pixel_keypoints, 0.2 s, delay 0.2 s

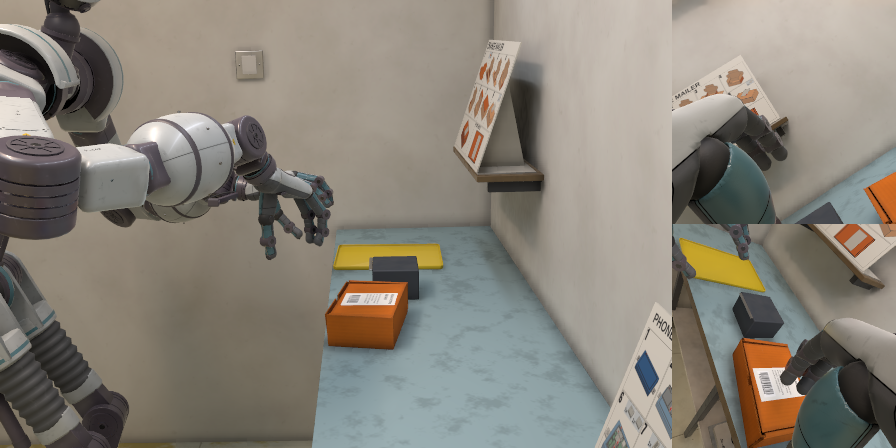R -86 36 1537, 9 96 27, 74 -24 63, 87, tips 21 4 154, 30 111 155, 5 112 155. L -60 -19 1841, 72 69 3, -66 68 31, 87, tips 21 -5 154, 30 -111 155, 5 -112 154. Base. Camera 1388, -3 -97 -24

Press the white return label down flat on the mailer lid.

done
